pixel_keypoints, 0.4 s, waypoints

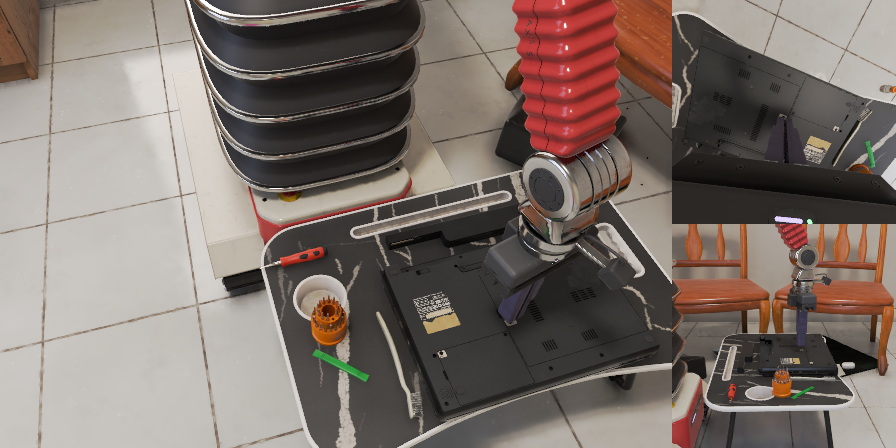R 241 117 789, 1 60 80, -87 40 -29, 3. Camera 1023, -1 -61 -79

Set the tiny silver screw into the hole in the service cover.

R697564512680631510670639512
